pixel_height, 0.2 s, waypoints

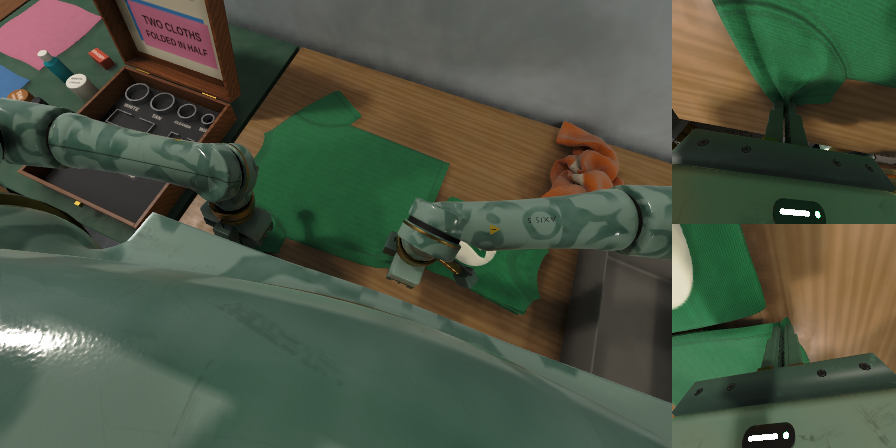R 128 539 124, 0 100 1, -40 1 -92, 4. L -182 531 158, -11 96 -24, 92 0 -39, 5. Base. Head 20 69. Camera 554, 0 93 36, 100 0 0

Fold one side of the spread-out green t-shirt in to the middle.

R398262013500500500502 L246245022500500500502 B500500500
